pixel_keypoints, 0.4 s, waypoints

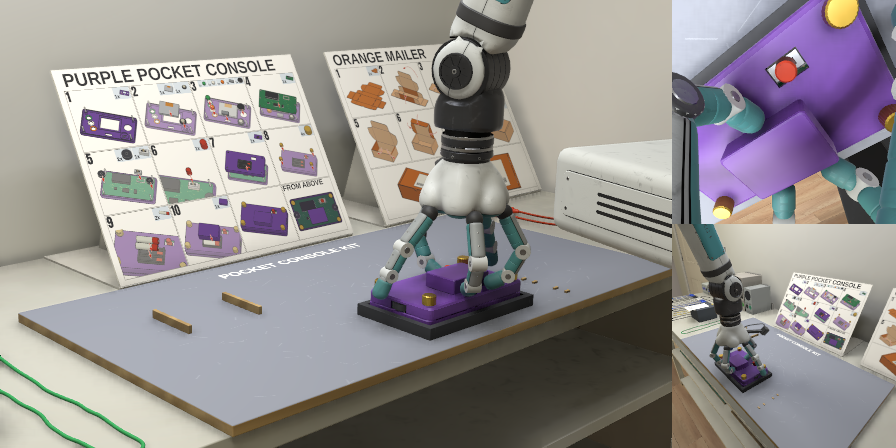R 146 70 1250, -2 97 25, 70 19 -69, 53, tips 0 -34 136, 100 -33 139, 21 28 136, -20 28 135, -100 -33 139. Base. Camera 424, 2 -97 -25

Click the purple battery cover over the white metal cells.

R626413498597553499648574496t500500500i510497493m500500500r500500500l489497492 B500500500
